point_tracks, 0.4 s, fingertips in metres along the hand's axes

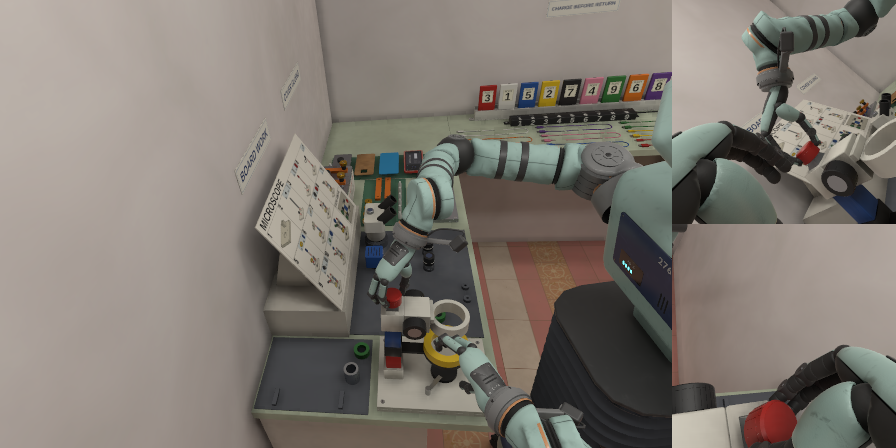R 108 138 798, 10 77 63, -83 41 -37, 29, tips 12 17 104, 18 58 106, 3 59 105. L 189 225 668, -21 28 94, 43 89 -17, 54, tips 12 -6 105, 17 -73 105, 3 -73 105. Base. Camera 1681, -12 -78 -62
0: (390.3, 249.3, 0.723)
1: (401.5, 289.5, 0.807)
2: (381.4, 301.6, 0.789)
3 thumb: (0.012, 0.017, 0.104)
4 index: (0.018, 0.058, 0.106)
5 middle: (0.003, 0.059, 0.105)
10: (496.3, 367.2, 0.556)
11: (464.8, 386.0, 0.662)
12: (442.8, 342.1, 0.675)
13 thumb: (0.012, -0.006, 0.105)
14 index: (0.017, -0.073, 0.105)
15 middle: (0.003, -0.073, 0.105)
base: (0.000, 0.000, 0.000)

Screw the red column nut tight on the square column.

0: (389.4, 249.5, 0.723)
1: (399.9, 296.6, 0.794)
2: (382.1, 294.6, 0.802)
3 thumb: (0.014, 0.023, 0.104)
4 index: (0.017, 0.055, 0.105)
5 middle: (0.003, 0.057, 0.105)
10: (496.5, 367.1, 0.556)
11: (465.0, 386.1, 0.662)
12: (442.9, 342.1, 0.675)
13 thumb: (0.013, -0.006, 0.105)
15 middle: (0.003, -0.072, 0.105)
